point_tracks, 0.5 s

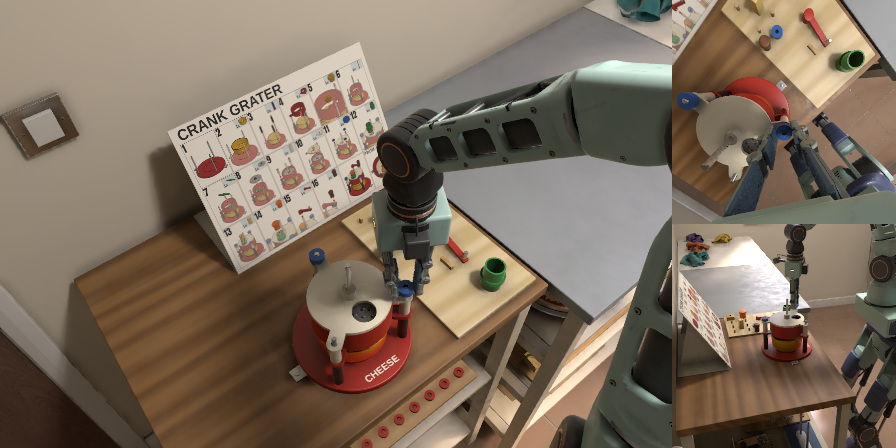R 107 90 855, 6 64 76, 99 -12 2, 25. Base. Camera 889, -5 -64 -77
0: (408.2, 232.6, 0.763)
1: (390.3, 283.7, 0.854)
2: (419.5, 280.2, 0.855)
base: (0.000, 0.000, 0.000)

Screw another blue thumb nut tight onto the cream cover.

0: (408.5, 234.2, 0.766)
1: (392.9, 282.9, 0.859)
2: (417.3, 283.6, 0.856)
